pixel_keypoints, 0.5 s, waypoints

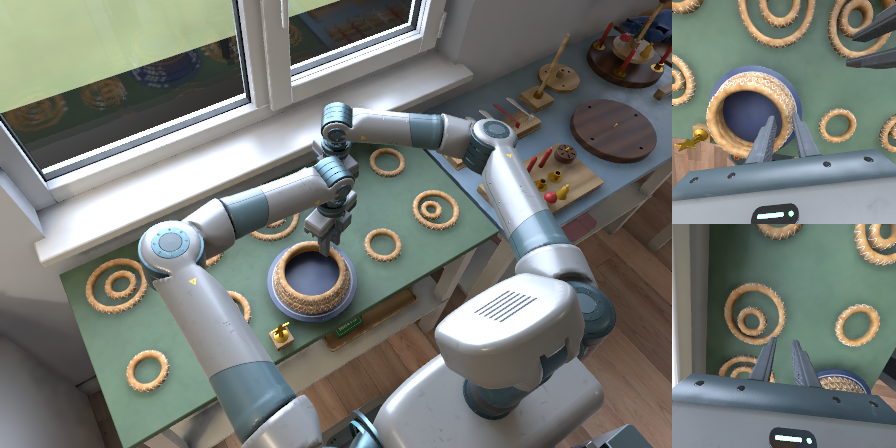R -8 -81 1306, -4 55 83, 60 68 -42, 29. L -15 51 1193, -3 54 84, 61 -65 44, 30. Base. Camera 1131, 4 -55 -83

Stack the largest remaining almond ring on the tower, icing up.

R492414496 L439497472449528475435550474 B500500500
